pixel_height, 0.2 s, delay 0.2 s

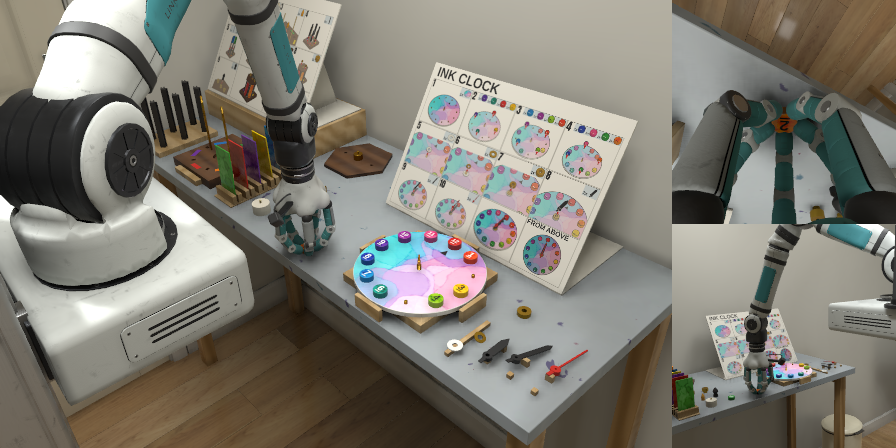R -108 704 998, 0 100 0, -24 0 97, 18, tips 0 -16 145, 16 -5 146, 10 14 146, -10 14 146, -16 -5 146. Base. Camera 721, -4 55 83, 100 7 0

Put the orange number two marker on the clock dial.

R324226062500506500486t500523484i467510474m480471474r521472473l532512475
